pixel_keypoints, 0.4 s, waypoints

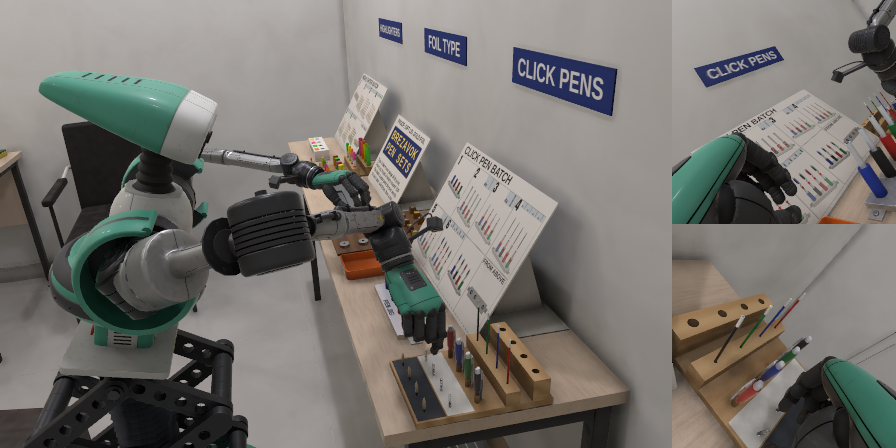R 156 202 984, 8 92 39, 46 31 -83, 19, tips 15 23 124, 16 71 125, 6 43 74, -10 40 66, -21 39 60. L 49 -32 1343, 57 81 -13, -57 51 65, 8, tips 15 -35 125, 21 -58 125, 4 -59 126, -12 -59 122, -28 -61 110. Base. Camera 1446, -8 -91 -40

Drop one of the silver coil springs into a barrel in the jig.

R587595508583679503593691513t500508500i500492500m500500500r500500500l500500500 L491418500t500500500i500501501m500500500r500500500l500500500 B500500500
